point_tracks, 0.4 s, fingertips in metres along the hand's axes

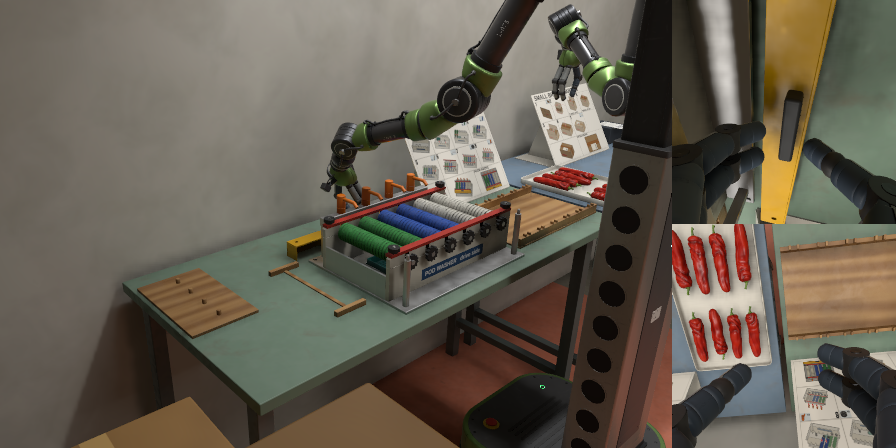R 733 -414 1938, 1 92 39, -77 25 -59, 53, tips 0 -35 145, 12 35 147, -12 35 147. L 52 -42 1770, 30 85 43, -65 -15 75, 30, tips 0 24 145, 12 -23 146, -12 -23 146. Base. Camera 719, 0 -92 -39
0: (571.1, 53.8, 1.892)
1: (571.8, 91.3, 1.960)
2: (559.3, 94.1, 1.917)
3 thumb: (0.000, -0.035, 0.145)
4 index: (0.012, 0.035, 0.147)
5 middle: (-0.012, 0.035, 0.147)
10: (340.6, 172.0, 1.718)
11: (347.2, 207.4, 1.789)
12: (358.8, 209.7, 1.751)
13 thumb: (0.000, 0.024, 0.145)
14 index: (0.012, -0.023, 0.146)
15 middle: (-0.012, -0.023, 0.146)
base: (0.000, 0.000, 0.000)

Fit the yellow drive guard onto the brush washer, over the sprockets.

0: (571.1, 53.8, 1.892)
1: (571.8, 91.2, 1.960)
2: (559.3, 94.2, 1.916)
10: (340.8, 177.8, 1.725)
11: (347.3, 212.9, 1.796)
12: (358.7, 215.4, 1.758)
13 thumb: (0.000, 0.025, 0.145)
15 middle: (-0.012, -0.022, 0.146)
